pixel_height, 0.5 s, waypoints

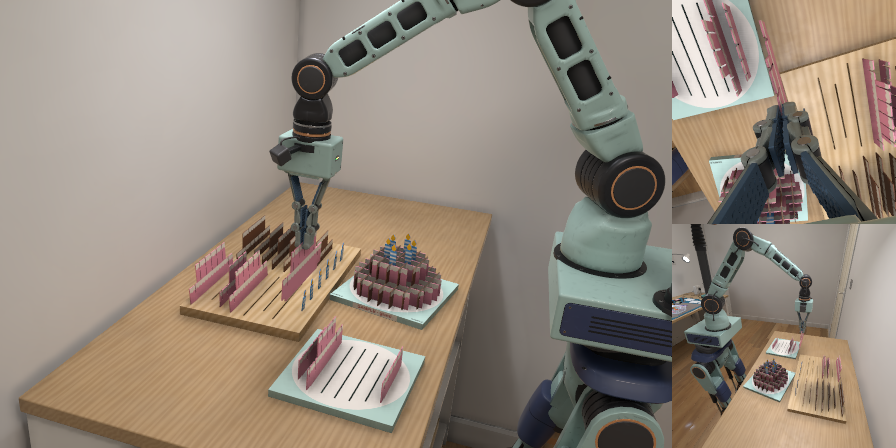R -27 458 1065, -2 100 1, -94 -2 33, 1. Base. Camera 669, 2 37 93, 100 -6 0

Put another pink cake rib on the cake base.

R344276190500503499499 B500500500
